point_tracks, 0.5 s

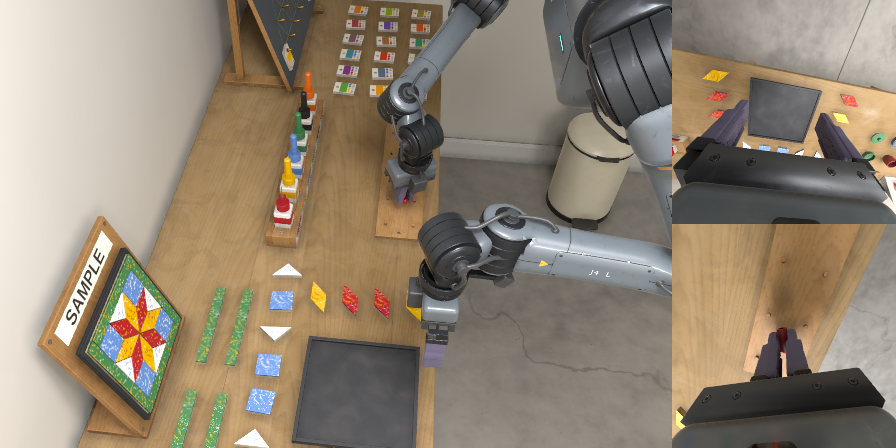R 147 -62 1500, -8 51 86, 93 -27 24, 13. L 151 168 1076, 0 67 74, -11 74 -67, 94. Base. Camera 1119, 0 -67 -74
0: (412.0, 162.2, 1.397)
1: (395.7, 196.4, 1.496)
2: (409.3, 192.5, 1.504)
10: (440.5, 283.9, 0.987)
11: (430.9, 362.2, 1.038)
12: (432.1, 300.7, 1.114)
base: (0.000, 0.000, 0.000)

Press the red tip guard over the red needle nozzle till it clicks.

0: (418.2, 134.6, 1.354)
1: (401.0, 175.4, 1.445)
2: (406.2, 170.2, 1.456)
10: (440.5, 283.8, 0.987)
11: (430.9, 362.2, 1.038)
12: (432.1, 300.7, 1.114)
